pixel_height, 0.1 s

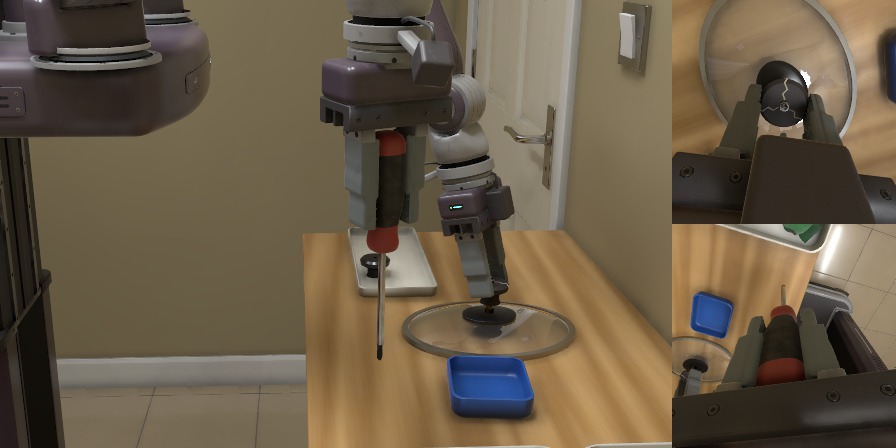R 40 215 710, -1 100 0, -88 0 -48, 30. L 189 408 1039, 22 97 -13, -49 0 -87, 41. Base. Camera 476, 0 31 95, 100 0 0

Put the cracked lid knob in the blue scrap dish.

R383207261500500500470 L488272081499501500490 B500500500
